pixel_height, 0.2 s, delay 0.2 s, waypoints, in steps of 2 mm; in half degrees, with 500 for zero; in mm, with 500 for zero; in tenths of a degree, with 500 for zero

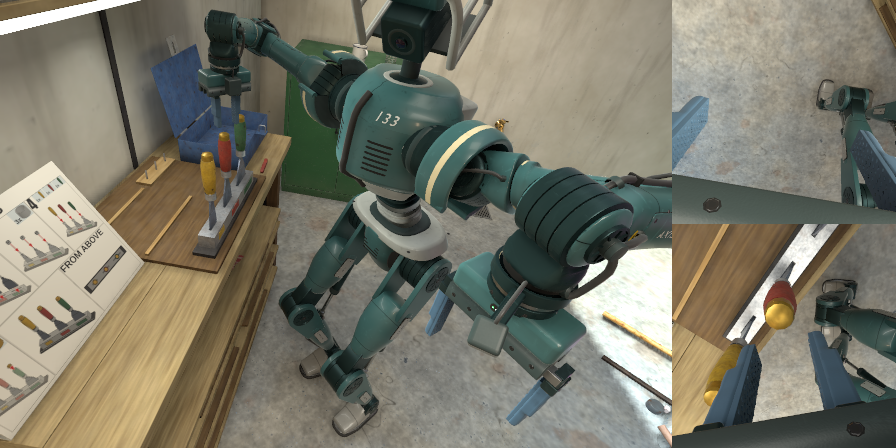R -218 404 890, -1 100 1, 73 0 69, 38. L 204 358 232, 0 100 0, -55 0 83, 110. Base. Camera 1481, 8 61 79, 99 -13 0

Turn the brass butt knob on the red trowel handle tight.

R240119551500499500500 L473364561 B500500500
